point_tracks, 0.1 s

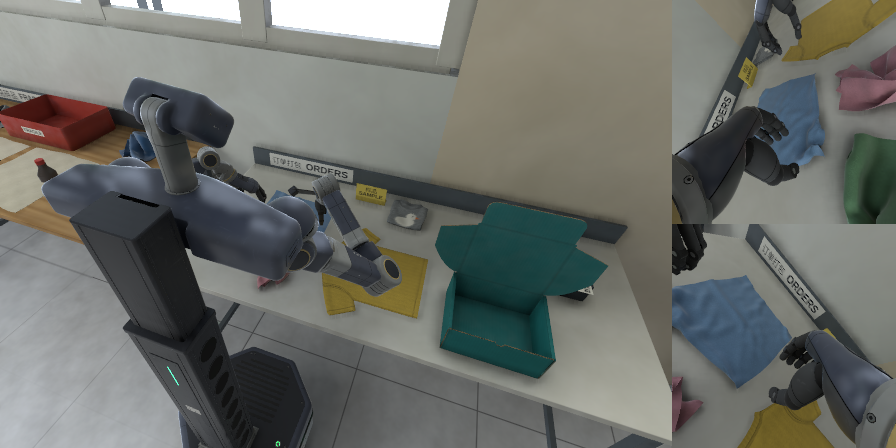R -51 -29 1235, -4 75 66, 1 -66 75, 47, tips 15 16 124, 21 78 125, 4 78 126, -12 78 122, -28 80 109. L -319 -66 1294, -3 75 66, -98 10 -16, 46, tips 15 -16 125, 21 -78 126, 4 -78 126, -13 -78 121, -28 -80 109. Base. Camera 923, 4 -75 -66
0: (321.1, 187.7, 1.156)
1: (320.3, 221.1, 1.210)
2: (321.0, 209.1, 1.260)
3: (0.015, 0.016, 0.124)
4: (0.021, 0.078, 0.125)
5: (0.004, 0.078, 0.126)
6: (-0.012, 0.078, 0.122)
7: (-0.028, 0.080, 0.109)
10: (245.8, 178.7, 1.216)
11: (241.2, 206.2, 1.289)
12: (259.2, 204.6, 1.300)
13: (0.015, -0.016, 0.125)
14: (0.021, -0.078, 0.126)
15: (0.004, -0.078, 0.126)
16: (-0.013, -0.078, 0.121)
17: (-0.028, -0.080, 0.109)
base: (0.000, 0.000, 0.000)

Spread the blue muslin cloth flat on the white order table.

0: (329.2, 183.2, 1.150)
1: (328.2, 216.9, 1.205)
2: (328.4, 205.1, 1.255)
3: (0.015, 0.017, 0.124)
4: (0.021, 0.078, 0.126)
10: (244.3, 174.1, 1.213)
11: (239.9, 202.6, 1.283)
12: (257.6, 199.8, 1.300)
13: (0.015, -0.017, 0.125)
14: (0.021, -0.077, 0.126)
16: (-0.012, -0.078, 0.122)
